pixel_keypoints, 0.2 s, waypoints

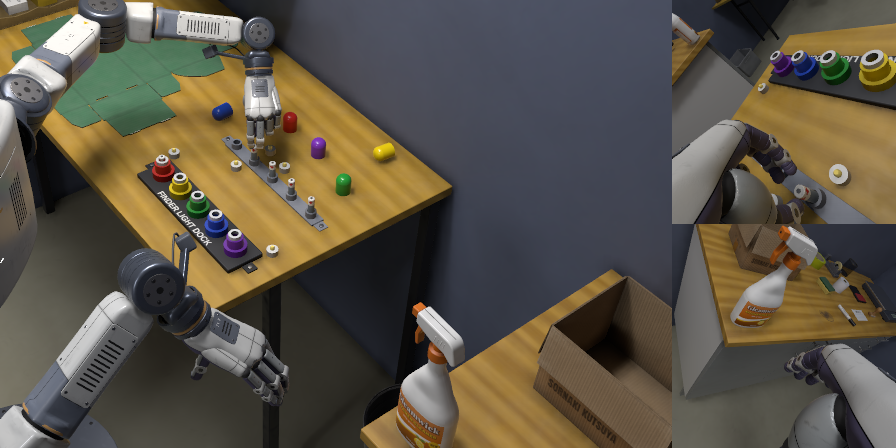R -136 216 1348, -5 73 69, 99 12 -5, 96, tips 15 -12 123, 21 106 124, 4 106 125, -13 107 122, -28 104 102. L -178 -189 2109, -5 73 68, -14 -68 72, 23, tips 15 -28 124, 24 -66 125, 6 -66 125, -10 -40 66, -22 -39 60. Base. Camera 1393, 5 -73 -69

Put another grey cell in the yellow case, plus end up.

R401644500 L418309504418368502419383505t500496500i500505500m500505500r500500500l501500499 B500500500
